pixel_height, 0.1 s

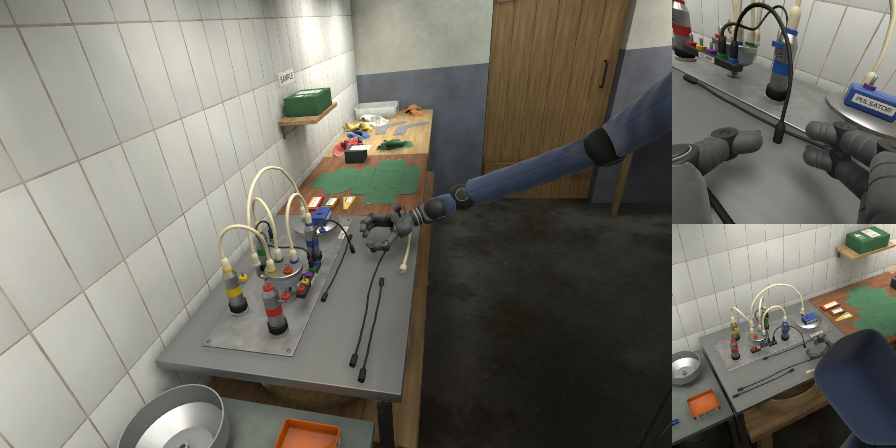R 21 653 1105, -96 26 -12, -18 -19 97, 43, tips 0 -34 159, 15 32 161, -15 32 160. Base. Camera 701, -5 47 88, 99 12 0

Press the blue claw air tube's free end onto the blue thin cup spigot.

R360239045497502492487t500508500i500494500m500495500 B500500500
